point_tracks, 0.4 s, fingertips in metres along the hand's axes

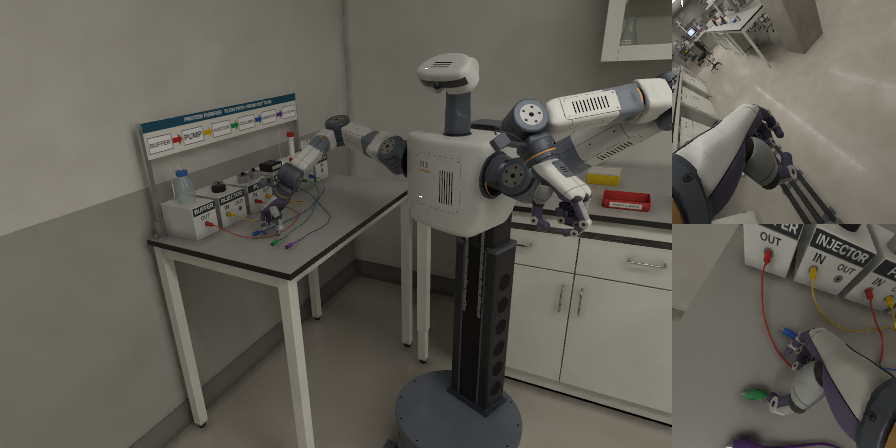R -229 29 1604, 2 100 5, -66 -2 75, 45, tips 15 6 121, 15 88 122, 6 44 74, -10 40 66, -22 39 60. L 410 20 844, -1 95 32, -60 -26 75, 13, tips 17 -27 107, 18 -67 108, 7 -44 74, -10 -40 66, -21 -39 60. Base. Camera 1546, -6 -93 -37
0: (269.4, 197.4, 1.598)
1: (275.5, 231.7, 1.580)
2: (265.3, 231.0, 1.628)
3 thumb: (0.015, 0.006, 0.121)
4 index: (0.015, 0.088, 0.122)
5 middle: (0.006, 0.044, 0.074)
6 ring: (-0.010, 0.040, 0.066)
7 little: (-0.022, 0.039, 0.060)
10: (565.8, 170.4, 0.806)
11: (546.2, 231.3, 0.857)
12: (563.5, 236.3, 0.832)
13 thumb: (0.017, -0.027, 0.107)
14 index: (0.018, -0.067, 0.108)
15 middle: (0.007, -0.044, 0.074)
16 ring: (-0.010, -0.040, 0.066)
17 little: (-0.021, -0.039, 0.060)
base: (0.000, 0.000, 0.000)

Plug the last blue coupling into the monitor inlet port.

0: (267.6, 190.5, 1.604)
1: (273.6, 224.5, 1.585)
2: (263.4, 224.1, 1.634)
3 thumb: (0.014, 0.006, 0.121)
7 little: (-0.021, 0.039, 0.060)
10: (566.1, 170.2, 0.806)
11: (546.4, 231.0, 0.857)
12: (563.9, 236.0, 0.832)
13 thumb: (0.017, -0.026, 0.107)
